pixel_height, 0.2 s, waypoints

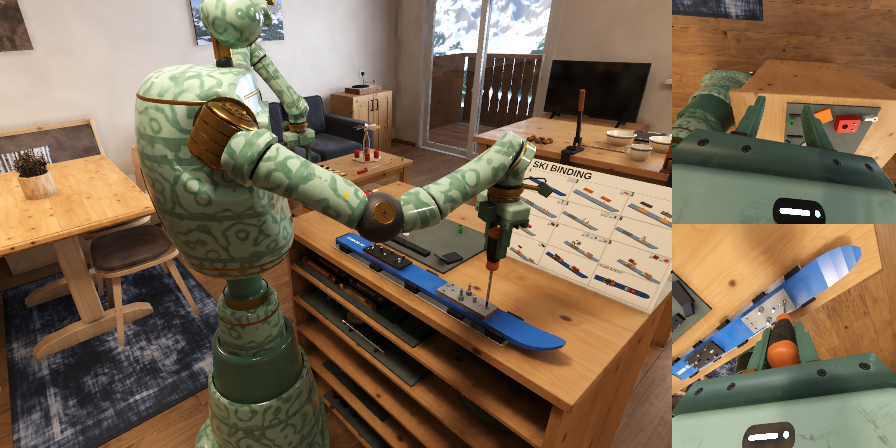R 326 450 767, 0 100 1, 29 1 -96, 29. L -153 470 1503, 0 100 0, 88 0 47, 50. Base. Camera 653, -2 44 90, 100 4 0

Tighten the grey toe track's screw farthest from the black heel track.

R494251196500488499492 L300162184500499500500
